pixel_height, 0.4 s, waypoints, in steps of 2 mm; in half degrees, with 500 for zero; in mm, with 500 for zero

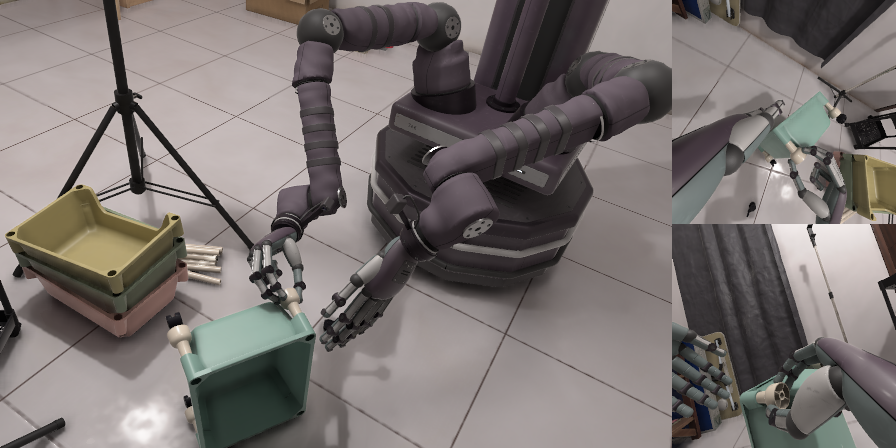R -9 710 654, 31 36 -88, -74 -50 -46, 26, tips 17 22 139, 24 64 140, 5 63 139, -9 37 57, -23 36 52. L 60 624 646, -69 48 55, 13 -66 74, 32, tips 62 -118 82, 27 -159 110, 4 -170 116, -18 -161 111, -41 -136 96. Camera 1024, 7 63 77, 99 -11 0

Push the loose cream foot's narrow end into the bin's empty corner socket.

R293300155502501495485t499531490i497485495m501485494r500500500l500499501 L331266200500500500499t500500500i499500500m500500500r500501501l500500500
